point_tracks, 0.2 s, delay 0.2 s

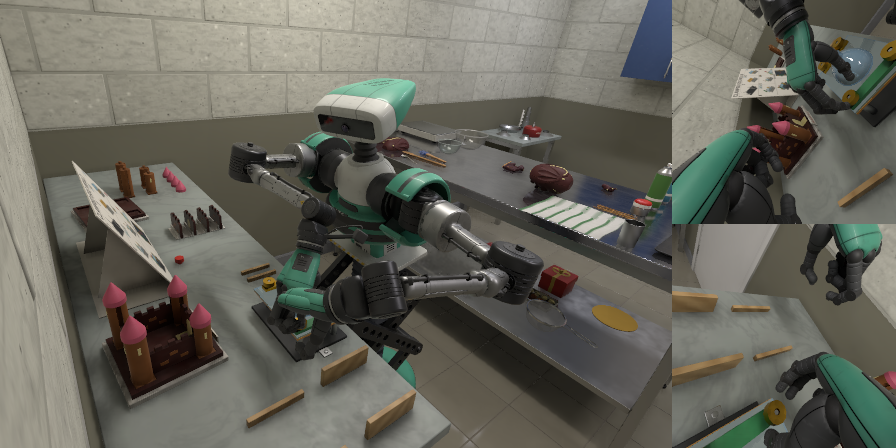R -70 193 834, -8 89 45, -31 40 -86, 42, tips 14 18 124, 24 75 126, 6 75 125, -10 40 66, -21 39 59. L -79 198 645, -46 84 28, 61 53 -59, 16, tips 17 -26 107, 17 -69 108, 6 -44 74, -10 -40 66, -21 -39 60. Base. Camera 658, 7 -89 -45
0: (304.8, 265.9, 0.780)
1: (307.8, 304.4, 0.860)
2: (296.8, 321.8, 0.807)
3: (0.014, 0.018, 0.124)
4: (0.024, 0.075, 0.126)
5: (0.006, 0.075, 0.125)
6: (-0.010, 0.040, 0.066)
7: (-0.021, 0.039, 0.059)
10: (319.9, 284.6, 0.612)
11: (293.5, 349.7, 0.635)
12: (282.1, 334.5, 0.656)
13: (0.017, -0.026, 0.107)
14: (0.017, -0.069, 0.108)
15: (0.006, -0.044, 0.074)
16: (-0.010, -0.040, 0.066)
17: (-0.021, -0.039, 0.060)
base: (0.000, 0.000, 0.000)

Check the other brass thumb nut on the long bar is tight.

0: (325.1, 247.6, 0.796)
1: (321.3, 286.8, 0.877)
2: (321.8, 304.1, 0.821)
3: (0.015, 0.018, 0.124)
4: (0.024, 0.075, 0.125)
5: (0.006, 0.076, 0.125)
10: (320.1, 284.3, 0.612)
11: (293.6, 349.4, 0.635)
12: (282.2, 334.3, 0.656)
13: (0.017, -0.025, 0.107)
17: (-0.021, -0.039, 0.059)
